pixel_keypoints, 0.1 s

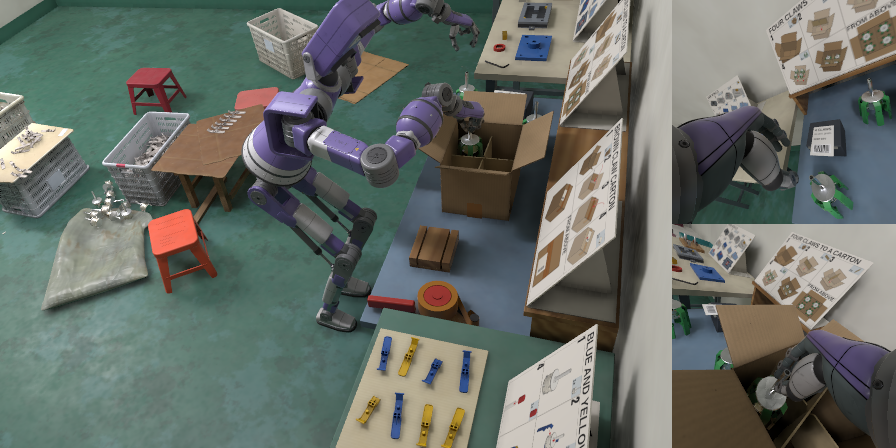R 422 -304 1896, 17 56 81, 95 -30 1, 0, tips 16 40 124, 24 57 125, 6 52 124, -10 43 56. L 460 -639 2139, 25 70 67, -96 28 6, 40, tips 15 -19 124, 24 -74 125, 6 -74 125, -10 -40 67. Base. Camera 1326, -14 -73 -67

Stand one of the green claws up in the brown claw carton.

R632328511628369511634366511t503509497i498491497m500501500r500500500 L623186500618237500636229500t500500500i500500500m500500500r500501500 B500500500
